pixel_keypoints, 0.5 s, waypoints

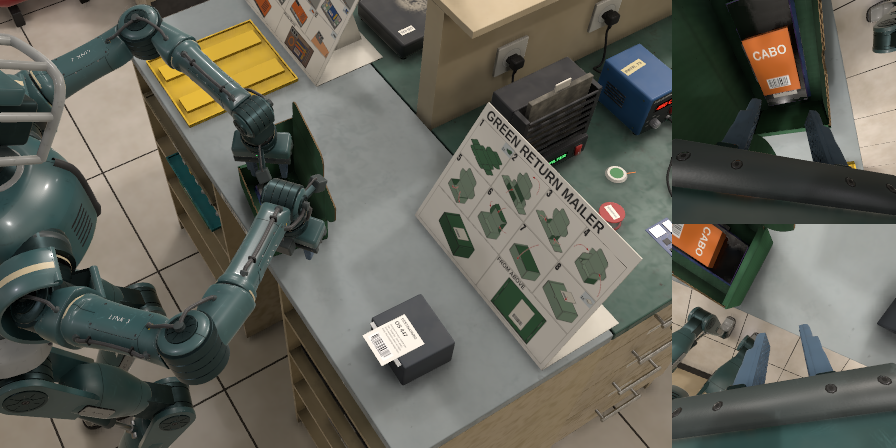R -70 46 1532, 7 41 91, 93 31 -22, 35. L -137 -110 1687, 7 41 91, -99 -7 10, 52. Base. Camera 2278, -1 -58 -82

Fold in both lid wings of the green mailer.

R498469509481510504509502516 L404342501410377505432401493
